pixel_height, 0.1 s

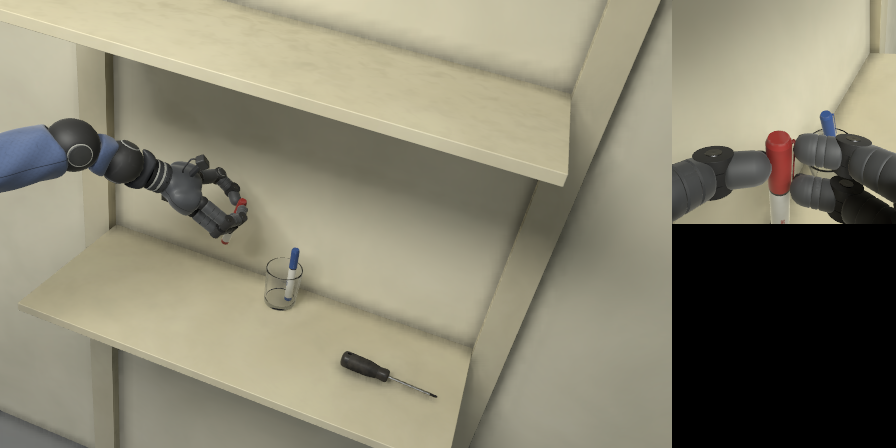R -77 717 1130, 81 47 36, 22 33 -92, 13, tips 0 -20 159, 15 15 160, -15 15 160. Camera 940, 9 53 84, 99 -17 0

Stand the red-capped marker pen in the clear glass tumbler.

R261210229480492478487t500505497i500495498m500495498
